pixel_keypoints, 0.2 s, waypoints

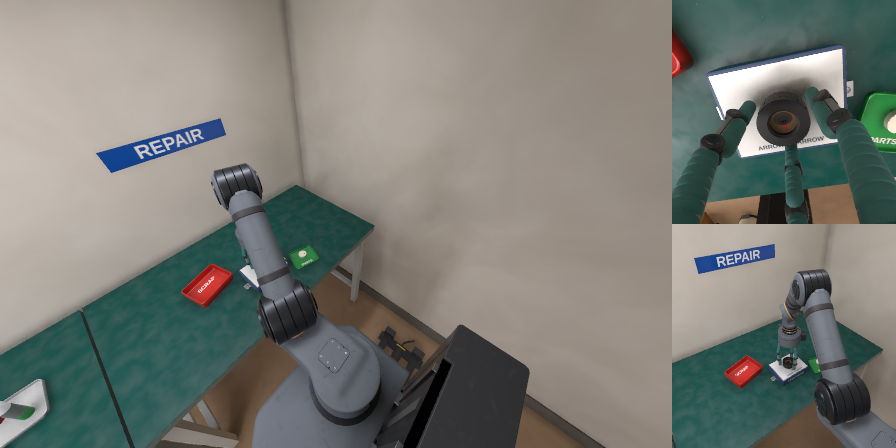R -301 160 919, 0 73 68, 15 -68 72, 67. Camera 810, 0 -73 -69

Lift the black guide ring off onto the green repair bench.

R419528500421566510431548490
